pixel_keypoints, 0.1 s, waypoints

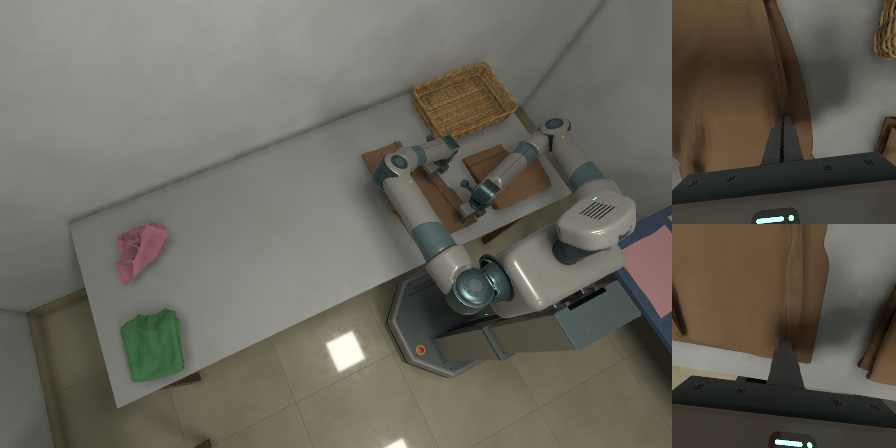R 534 -16 1614, -1 38 92, 89 -42 18, 0. L 404 -200 1675, -3 34 94, 79 -56 23, 2. Base. Camera 1519, 3 -33 -94

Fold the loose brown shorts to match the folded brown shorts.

R637475493624494494631489495 L599410500592429499590431501 B500500500
